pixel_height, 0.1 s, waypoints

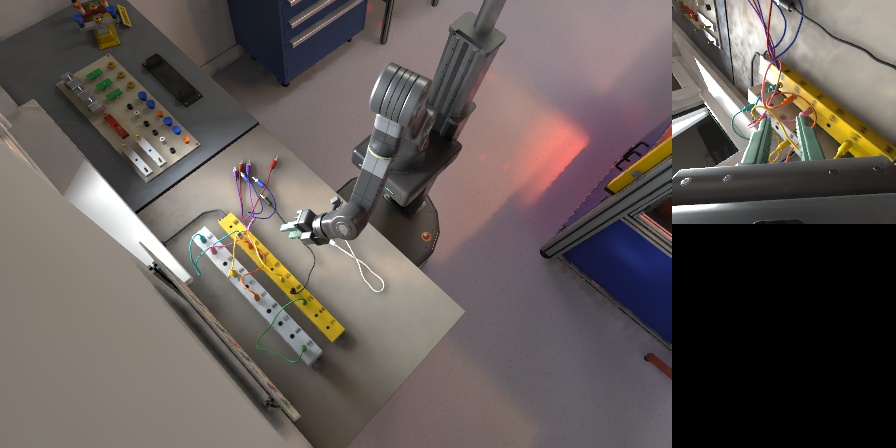R -83 1132 462, -74 66 14, 62 74 -26, 28. Base. Camera 1302, 4 92 40, 100 -5 0

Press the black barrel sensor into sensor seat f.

R276205160577466472500 B500500500
